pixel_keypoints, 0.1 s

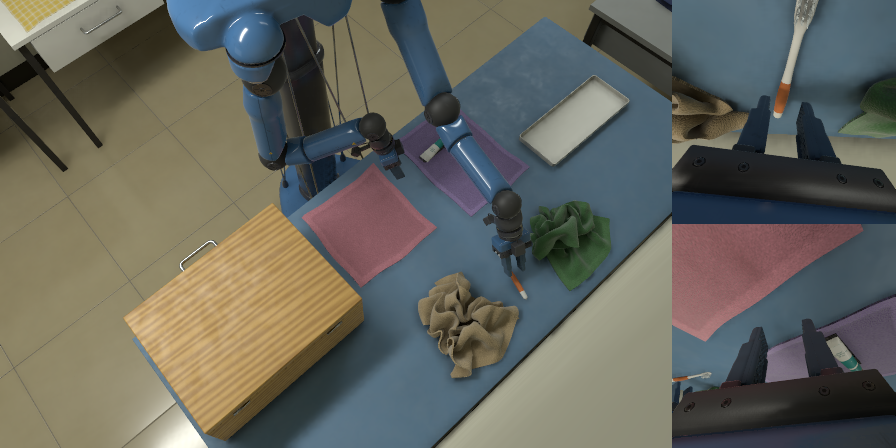R 191 -170 1759, 40 45 80, -15 -83 54, 40. L 512 127 1636, 26 80 54, 92 -37 11, 32. Base. Camera 2425, -7 -43 -90

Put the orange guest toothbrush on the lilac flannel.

R548384500 L672521507682565506669573507 B500500500
